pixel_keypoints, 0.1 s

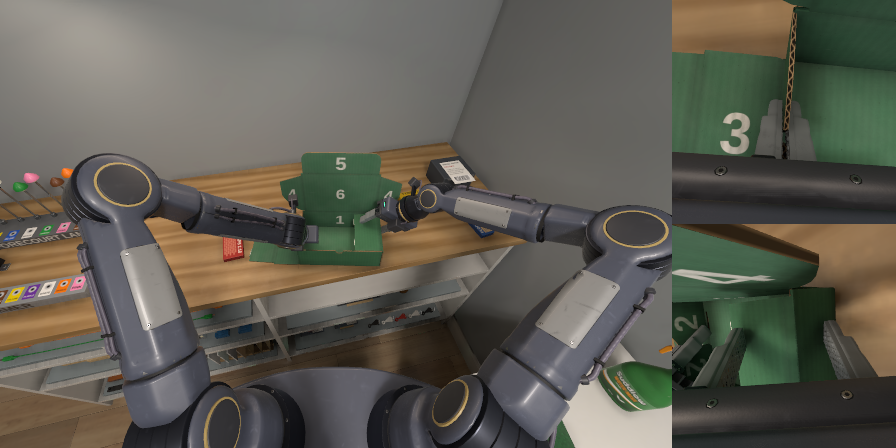R 112 1 793, -55 28 79, 81 39 43, 68. L -102 39 821, 1 10 99, 100 1 -1, 3. Base. Head 0 50. Camera 673, 0 -64 -77

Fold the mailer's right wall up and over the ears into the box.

R554478494522497519545506497 L461515509469518508464518508 B500500500
